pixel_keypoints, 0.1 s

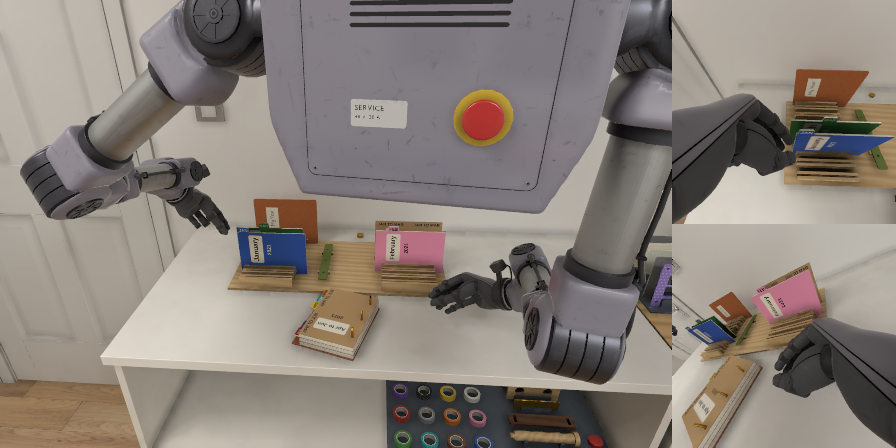R 221 166 992, -87 42 25, 12 -33 94, 4, tips 15 37 125, 21 57 125, 5 57 125, -12 57 122, -30 58 110. L -283 11 1131, 56 76 33, 23 23 -94, 9, tips 15 -35 125, 22 -59 125, 5 -59 125, -11 -40 66, -27 -37 59. Base. Camera 690, -2 -89 -46

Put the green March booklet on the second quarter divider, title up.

R650579500t500500500i500500500m500499500r500500500l500500500 L357439520384501519386494524t500500500i500501500m500500500r500500500l500500500 B500500500
